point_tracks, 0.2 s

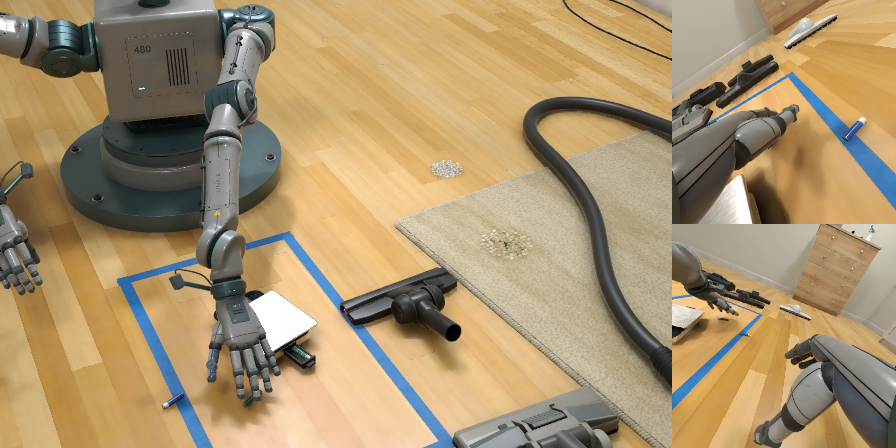R -560 86 1652, 38 81 46, 30 36 -88, 93, tips 15 -10 122, 21 103 119, 4 105 123, -13 105 119, -28 101 98. L -192 266 1603, -14 87 47, -51 -47 72, 32, tips 69 -87 86, 32 -130 103, 6 -139 108, -21 -131 103, -46 -111 90. Camera 1154, 0 -82 -57
0: (-1.7, 216.8, 1.598)
1: (33.7, 257.1, 1.702)
2: (33.8, 281.8, 1.603)
3: (0.015, -0.010, 0.122)
4: (0.021, 0.103, 0.119)
5: (0.004, 0.105, 0.123)
6: (-0.013, 0.105, 0.119)
7: (-0.028, 0.101, 0.098)
10: (234.0, 315.7, 1.546)
11: (222.3, 361.9, 1.622)
12: (234.5, 379.1, 1.584)
13: (0.069, -0.087, 0.086)
14: (0.032, -0.130, 0.103)
15: (0.006, -0.139, 0.108)
16: (-0.021, -0.131, 0.103)
17: (-0.046, -0.111, 0.090)

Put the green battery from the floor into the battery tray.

0: (-1.8, 216.8, 1.598)
1: (33.6, 257.1, 1.702)
2: (33.7, 281.8, 1.603)
10: (236.5, 319.5, 1.555)
11: (225.5, 365.3, 1.631)
12: (236.2, 382.7, 1.592)
16: (-0.021, -0.132, 0.103)
